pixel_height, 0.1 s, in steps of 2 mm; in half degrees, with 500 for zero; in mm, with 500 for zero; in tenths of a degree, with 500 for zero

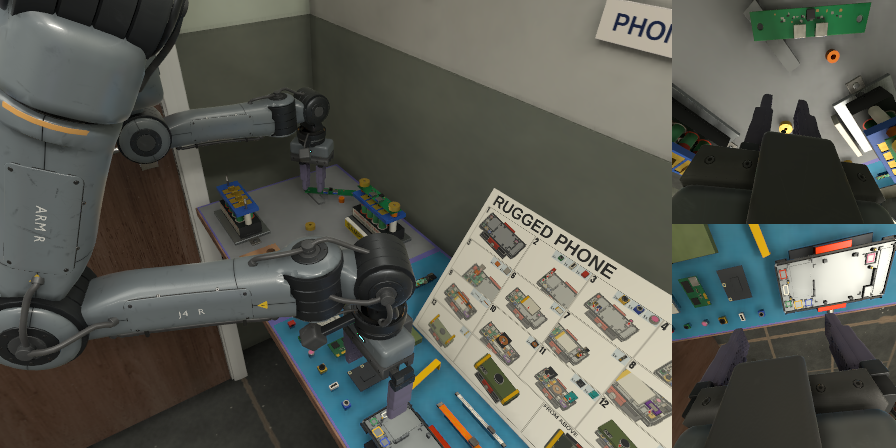R 46 571 389, 0 100 0, 51 0 -86, 94. L -66 619 987, -1 100 0, 95 1 -31, 28. Base. Camera 1497, -1 60 80, 100 2 0

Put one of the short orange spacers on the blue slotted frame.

R374378463 L326184432499483499500 B500500500
